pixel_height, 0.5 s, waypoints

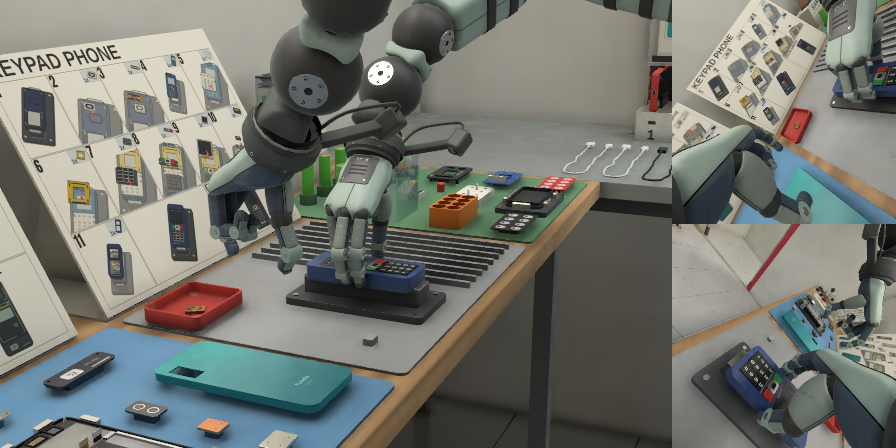R 25 315 932, 0 100 0, -45 0 -89, 46, tips 13 9 104, 20 67 105, 6 67 104, -8 36 47. L -74 256 787, 0 100 -1, 69 0 -72, 40, tips 13 -3 97, 13 -76 98, 5 -36 62, -8 -34 55. Base. Camera 354, -1 28 96, 100 2 0

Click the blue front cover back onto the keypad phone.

R364267039500500500506t500495499i500504499m500504500r500500500 L257258098t500500500i500500499m500500500r500500500 B500500500
